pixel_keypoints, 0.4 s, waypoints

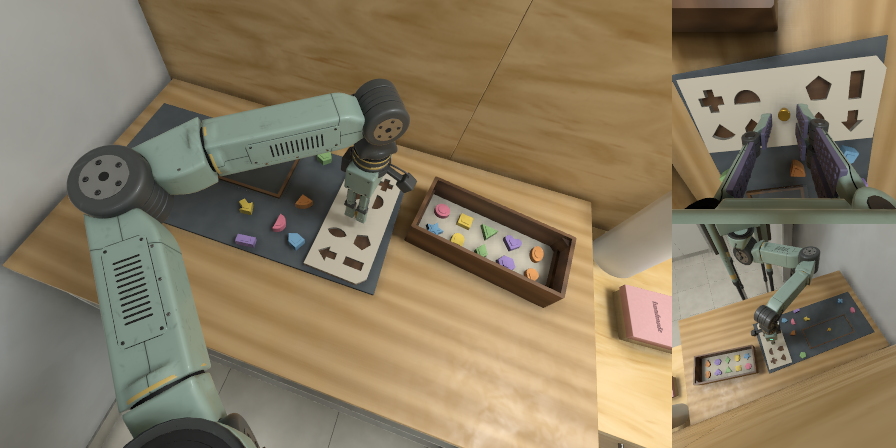R 51 -38 709, -5 49 87, -48 75 -46, 31. Base. Camera 660, 5 -49 -87

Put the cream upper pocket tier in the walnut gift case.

R530428533528468528517493529
